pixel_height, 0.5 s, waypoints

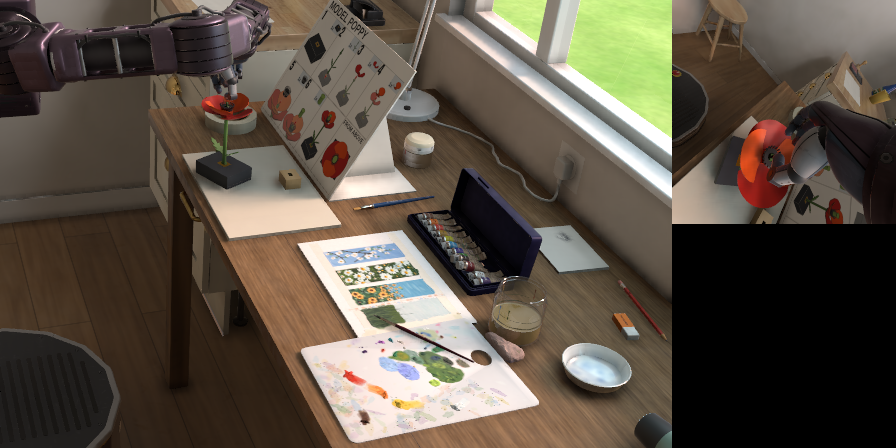R -133 820 1808, 9 99 -9, -46 12 88, 18, tips 14 18 90, 14 61 91, 6 37 62, -8 34 54, -18 33 49. Base. Camera 992, 5 51 86, 100 -10 0

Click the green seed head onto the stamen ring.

R211090172504546498496t500503500i500495500m500500499r500500499l500500499 B500500500
